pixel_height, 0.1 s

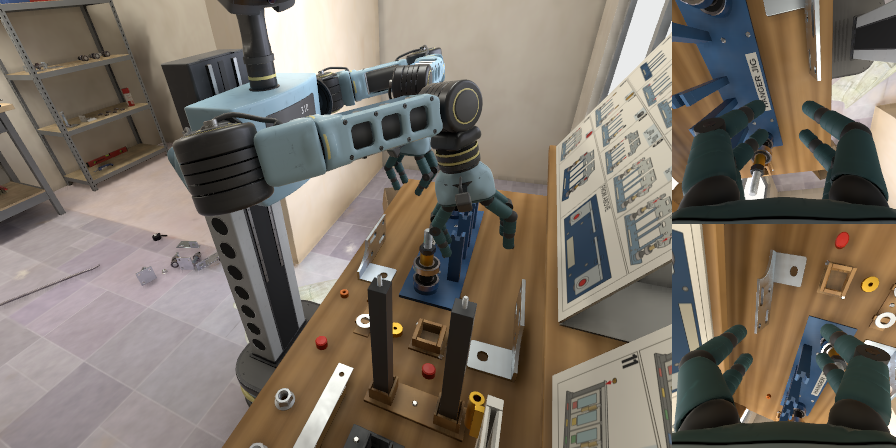R 193 358 467, 25 96 -11, -94 27 23, 76, tips 19 -46 131, 19 46 131, -19 46 131, -19 -46 131. L 137 384 728, 1 100 0, -79 1 61, 37, tips 18 26 131, 19 -27 131, -19 -26 131, -19 26 131. Base. Camera 543, -5 55 83, 100 10 0

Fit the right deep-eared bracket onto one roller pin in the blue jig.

R489273137497514481499t500500501i500500500m500500500r500500500 L382205134499485501500t500500500i500500500m500500501r500500500
